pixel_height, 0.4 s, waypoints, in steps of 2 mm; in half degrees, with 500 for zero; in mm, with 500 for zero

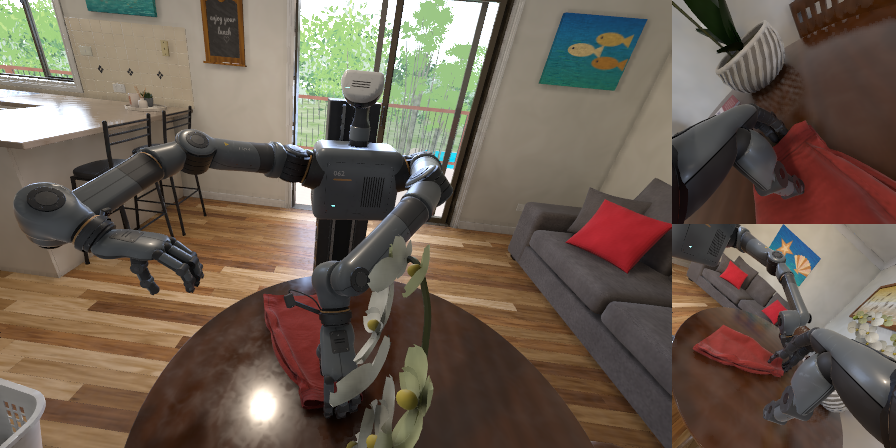R -275 381 462, 35 94 1, 94 -35 4, 72, tips 16 3 123, 28 91 124, 6 91 124, -17 91 121. L 34 569 391, -1 100 2, -24 -2 97, 68, tips 16 -4 124, 27 -89 125, 6 -89 125, -16 -89 121. Camera 1327, 4 45 89, 100 -9 0

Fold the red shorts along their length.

R174280473t500500500i500499500m500500500r500500500 L327389377500500500496t501496500i500502500m500502500r500504500
